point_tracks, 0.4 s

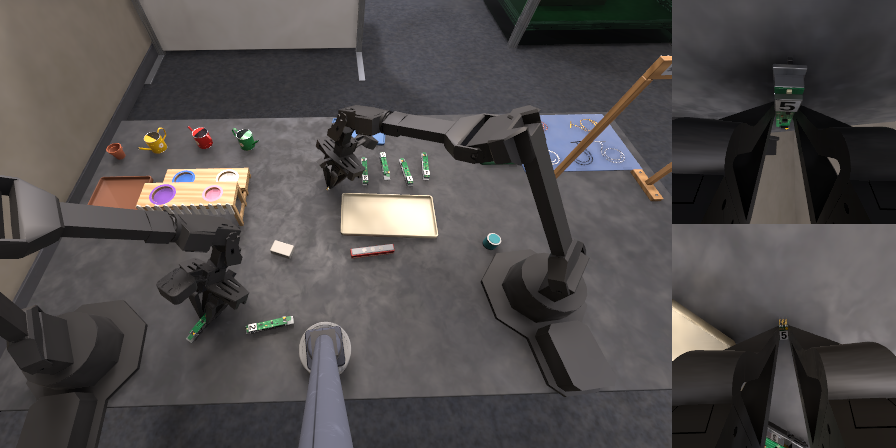R -12 -109 814, -21 65 73, -61 -67 42, 8. L -273 196 623, -33 89 32, 85 43 -29, 15. Camera 653, 0 -52 -86
0: (340.3, 146.5, 0.726)
1: (333.5, 186.4, 0.808)
2: (327.4, 180.0, 0.820)
10: (215.9, 268.6, 0.584)
11: (210.4, 321.0, 0.618)
12: (198.1, 312.2, 0.628)

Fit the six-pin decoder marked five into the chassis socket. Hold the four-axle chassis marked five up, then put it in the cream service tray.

0: (340.0, 139.1, 0.706)
1: (332.9, 180.4, 0.789)
2: (327.7, 175.1, 0.799)
10: (209.9, 257.0, 0.544)
11: (206.6, 312.2, 0.583)
12: (194.5, 304.9, 0.591)
